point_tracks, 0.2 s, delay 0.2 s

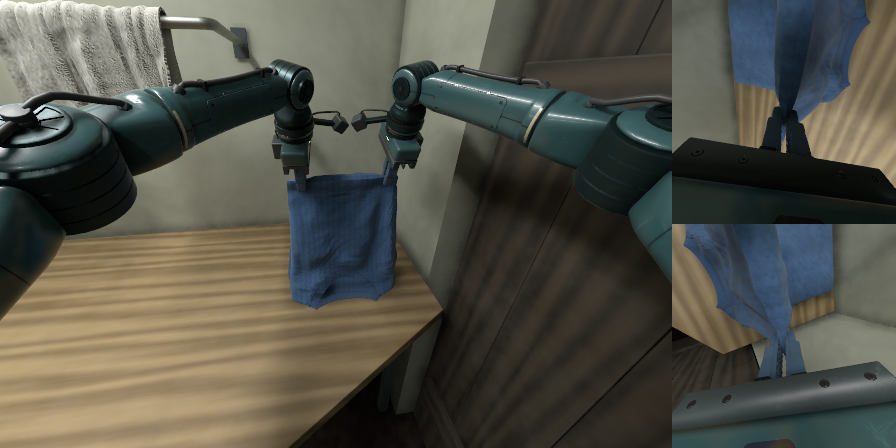R 120 -107 587, -6 60 79, -15 -79 59, 6. L -76 -90 562, -2 61 79, 2 79 -61, 8. Base. Head -5 30. Camera 1277, 0 -87 -50
0: (400.2, 130.8, 0.491)
1: (388.1, 181.0, 0.579)
2: (385.0, 173.2, 0.594)
10: (295.0, 134.5, 0.467)
11: (300.5, 186.9, 0.553)
12: (301.3, 178.3, 0.570)
base: (0.000, 0.000, 0.000)
head: (-0.086, 0.524)

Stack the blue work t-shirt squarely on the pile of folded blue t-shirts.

0: (394.9, 148.2, 0.526)
1: (382.0, 188.5, 0.623)
2: (380.1, 182.2, 0.633)
10: (294.8, 153.3, 0.501)
11: (300.7, 195.7, 0.596)
12: (301.3, 187.1, 0.610)
